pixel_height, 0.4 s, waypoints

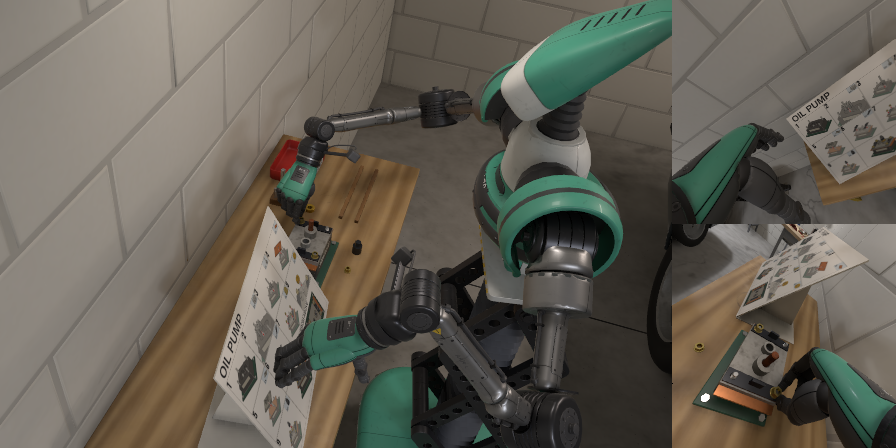R 21 1047 1174, 0 100 0, -42 0 -91, 0, tips 12 39 123, 16 57 124, 7 43 65, -10 41 58, -21 41 53. L 67 790 555, 0 100 0, 100 0 -9, 96, tips 15 12 123, 21 -106 124, 4 -106 125, -13 -107 122, -28 -104 102. Base. Camera 1132, 7 67 74, 99 -11 0

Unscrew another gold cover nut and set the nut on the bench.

R299218085499441499501t503499499i500499499m499500504r500499505l500499503 L324371342500500500500 B500500500
